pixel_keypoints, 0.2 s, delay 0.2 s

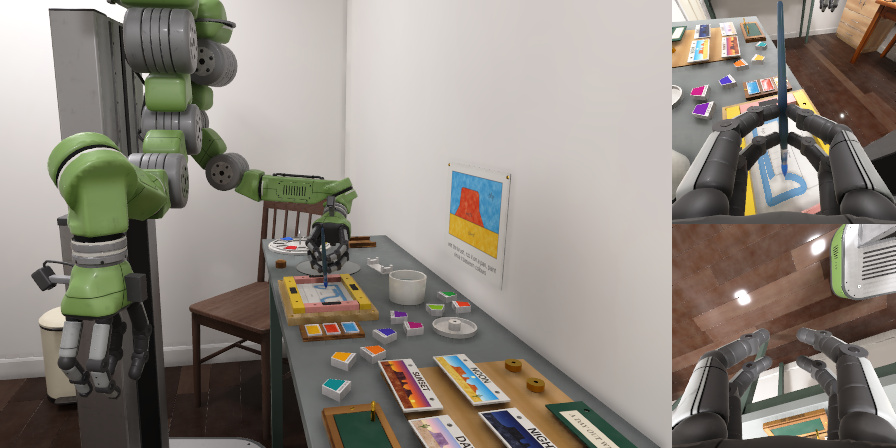R -280 189 634, -1 98 20, 16 -20 97, 30, tips 18 -23 147, 18 22 146, -18 23 147, -18 -23 147. L -25 87 1152, -14 66 -74, -99 -5 15, 3, tips 19 8 146, 18 -11 145, -18 -10 145, -18 10 146. Base. Camera 413, 1 -98 -20

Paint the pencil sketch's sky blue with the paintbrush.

R269588500266739504286712497i500500500m500500499r500500499 L503504500492556500499556501t499475486i500538474m500536476r500464478
